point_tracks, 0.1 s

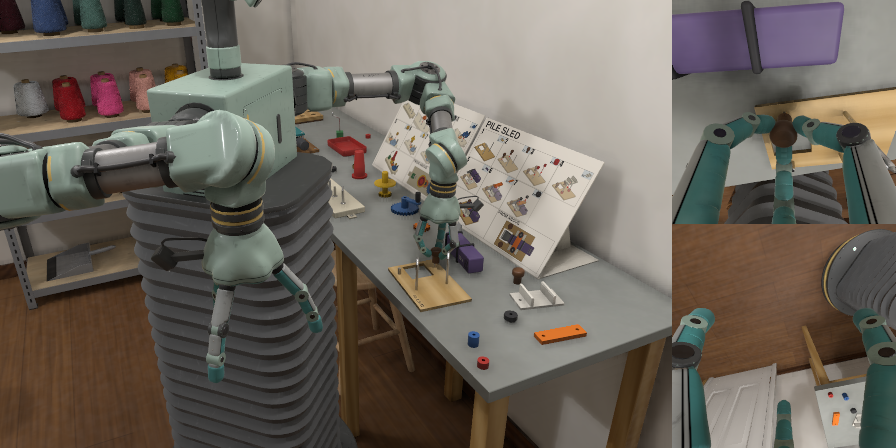R -108 134 739, 3 90 44, 37 -42 83, 142, tips 0 -82 147, 71 41 147, -71 41 147. L 241 65 1402, -2 90 43, 63 34 -70, 21, tips 0 19 145, 17 -9 146, -16 -9 145. Base. Camera 732, -3 -90 -44
0: (240.4, 245.7, 0.686)
1: (215.5, 369.4, 0.672)
2: (278.6, 295.6, 0.806)
3: (0.000, -0.082, 0.147)
4: (0.071, 0.041, 0.147)
5: (-0.071, 0.041, 0.147)
10: (440.1, 204.2, 1.350)
11: (441.9, 253.4, 1.387)
12: (428.9, 246.9, 1.416)
13: (0.000, 0.019, 0.145)
14: (0.017, -0.009, 0.146)
15: (-0.016, -0.009, 0.145)
base: (0.000, 0.000, 0.000)

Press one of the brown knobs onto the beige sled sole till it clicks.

0: (240.3, 245.7, 0.686)
1: (215.5, 369.4, 0.672)
2: (278.7, 295.7, 0.806)
10: (439.9, 207.3, 1.354)
11: (439.4, 255.1, 1.396)
12: (431.0, 250.9, 1.414)
13: (0.000, -0.001, 0.135)
14: (-0.008, 0.006, 0.130)
15: (0.007, 0.004, 0.131)
